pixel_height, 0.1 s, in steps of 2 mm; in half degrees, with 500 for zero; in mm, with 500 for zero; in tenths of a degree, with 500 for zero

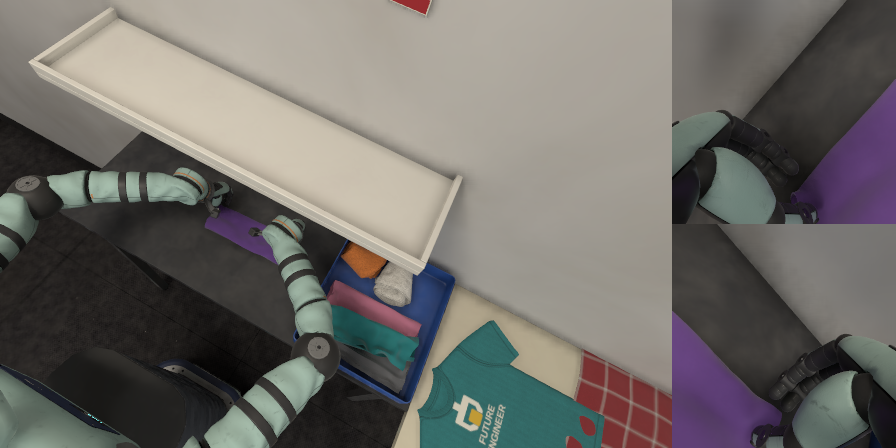R -14 945 421, -6 99 -12, 44 13 89, 23, tips 13 22 105, 18 57 105, 4 57 105. L -224 945 522, -7 99 -12, -46 -14 -88, 25, tips 13 -20 104, 17 -58 105, 3 -58 105. Base. Camera 1776, 10 89 45, 99 -12 0

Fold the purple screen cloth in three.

R291239422506488498505t500497500i500503500m500503500 L220203422506513496504t500502500i500497500m500497500
